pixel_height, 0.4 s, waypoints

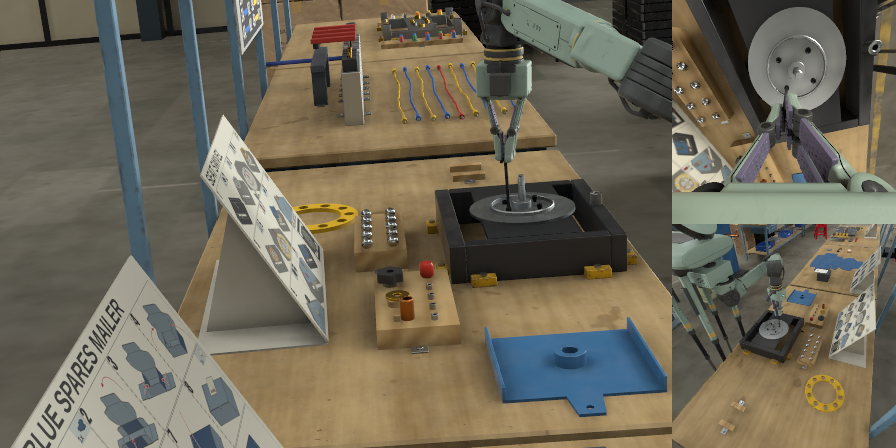R 246 435 1759, -3 100 -1, 95 3 -31, 4. Base. Camera 614, -3 29 96, 100 9 0

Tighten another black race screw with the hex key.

R503149179500611500496 B500500500
